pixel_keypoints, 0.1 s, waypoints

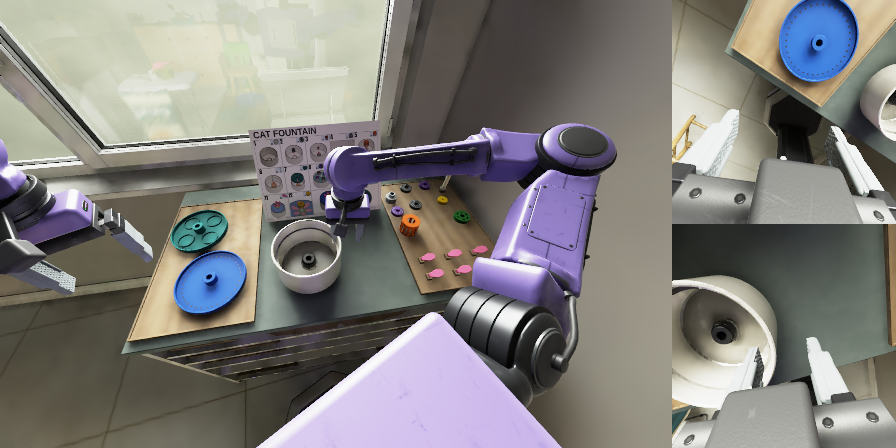R 27 28 579, 2 63 78, 100 -2 -1, 49. L -358 66 349, 0 64 77, 84 -41 34, 94. Base. Head -32 50. Camera 607, 0 -64 -77

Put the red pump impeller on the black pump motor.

R537468508519514513546519498 L192484506313537504226588504 E500500
